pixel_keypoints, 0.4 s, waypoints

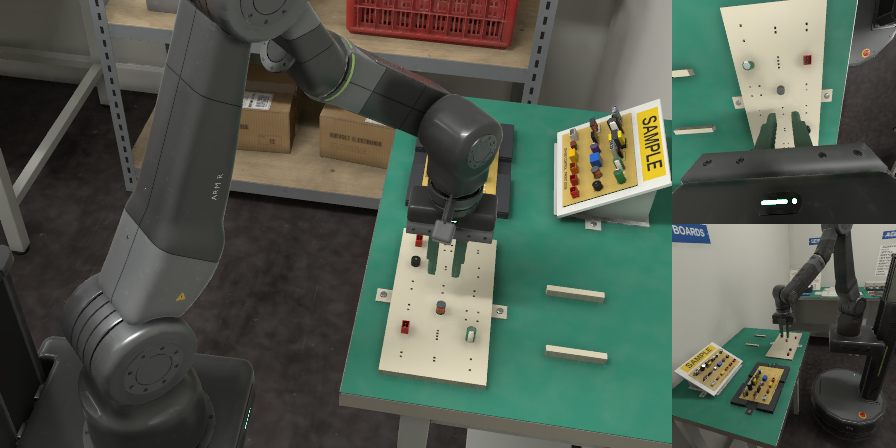R 148 56 1243, -1 72 70, -99 -13 11, 21. Base. Camera 960, 1 -72 -69

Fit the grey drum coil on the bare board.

R615497488621597488591591488 B500500500
